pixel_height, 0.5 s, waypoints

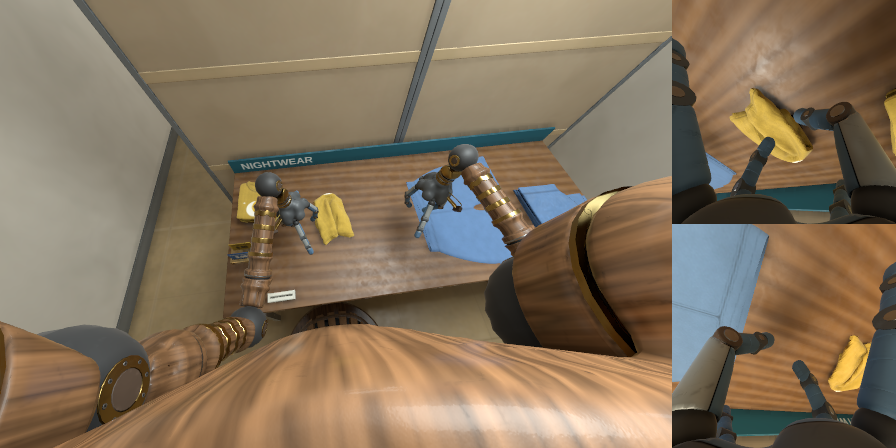R 340 803 484, -18 98 -3, -95 -16 26, 46, tips 0 -33 179, 146 0 157, 0 32 179, -146 0 158. L -134 840 434, 27 96 5, -92 27 -27, 47, tips 0 33 179, 146 0 158, 0 -34 179, -144 0 160. Base. Camera 969, 0 89 45, 100 0 0

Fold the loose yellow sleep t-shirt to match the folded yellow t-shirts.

R390214134505474515501t500500500i500500500m500501500r500500500 L306226117503507493499t500501500i500500500m500501500r498500497 B500500500
